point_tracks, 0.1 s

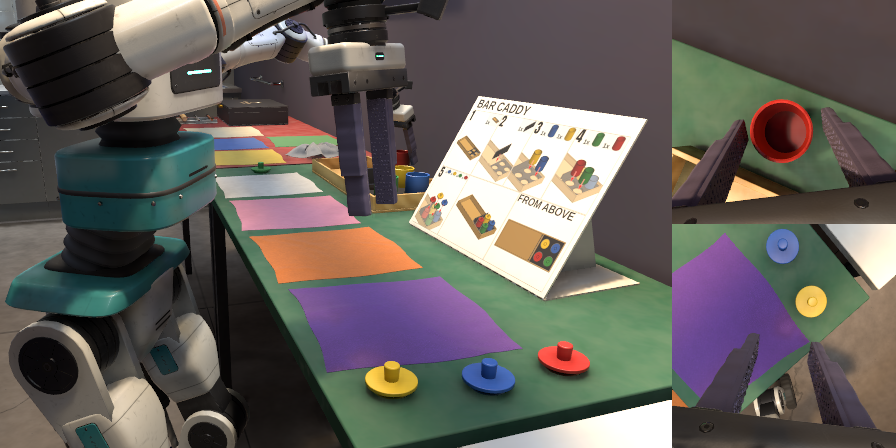R 41 -28 662, 11 97 22, -54 24 -81, 51. L 192 -194 1738, 27 78 56, 75 20 -63, 77. Base. Camera 361, 1 -96 -29
0: (361.6, 88.4, 0.636)
1: (386.9, 191.6, 0.691)
2: (355.9, 204.7, 0.633)
10: (391.7, 120.8, 1.670)
11: (414.1, 158.9, 1.707)
12: (387.0, 154.6, 1.768)
base: (0.000, 0.000, 0.000)

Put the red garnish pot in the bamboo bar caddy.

0: (361.5, 88.4, 0.636)
1: (386.7, 191.7, 0.690)
2: (355.8, 204.8, 0.633)
10: (391.8, 121.5, 1.672)
11: (414.3, 159.5, 1.709)
12: (387.2, 155.3, 1.770)
